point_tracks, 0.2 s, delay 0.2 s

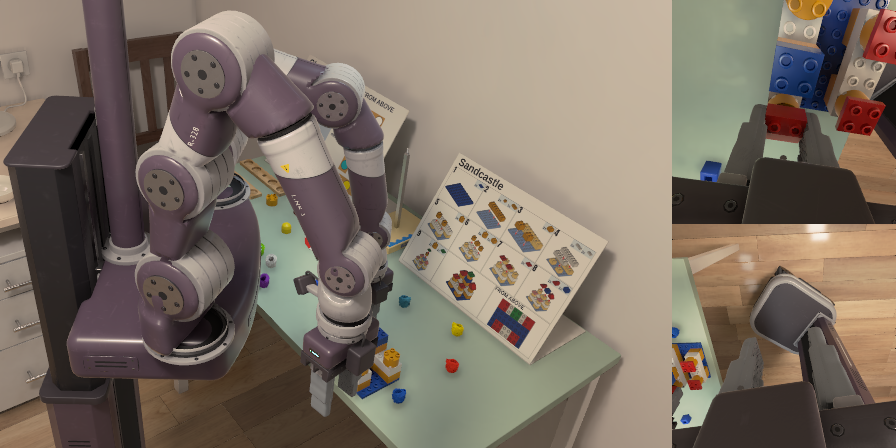R -2 231 974, -8 82 56, -69 36 -63, 42. L 54 195 1459, -7 83 56, -80 28 -53, 31. Base. Camera 1057, 7 -83 -56
0: (341.4, 327.3, 0.907)
1: (349.0, 381.8, 0.994)
2: (317.5, 404.7, 0.955)
10: (367.4, 272.5, 1.392)
11: (351.7, 323.6, 1.445)
12: (371.2, 314.8, 1.472)
base: (0.000, 0.000, 0.000)

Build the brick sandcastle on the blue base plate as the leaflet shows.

0: (341.5, 327.3, 0.907)
1: (349.1, 381.8, 0.994)
2: (317.6, 404.7, 0.955)
10: (367.0, 274.4, 1.395)
11: (357.4, 322.6, 1.457)
12: (365.1, 319.1, 1.467)
base: (0.000, 0.000, -0.001)
